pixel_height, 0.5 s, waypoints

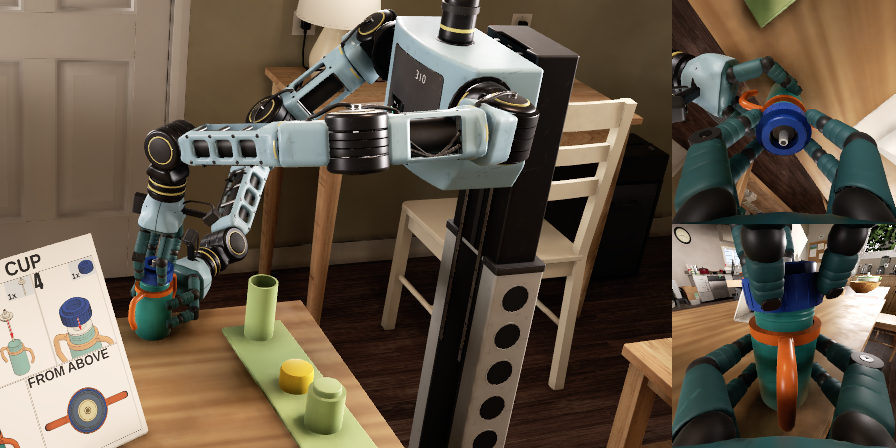R -201 915 1547, -44 11 -89, -90 0 44, 51, tips 19 -33 130, 19 34 131, -19 34 131, -19 -34 131. L -201 837 1544, -8 100 3, -12 2 -99, 43, tips 19 29 131, 19 -30 131, -19 -30 131, -19 30 131. Base. Camera 965, 5 43 90, 99 -12 0

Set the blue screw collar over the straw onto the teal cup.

R154306050500500500485t500523495i500461485m500460485r500538485 L155268123497500491485t500491498i500515496m500515496r500484496 B500500500
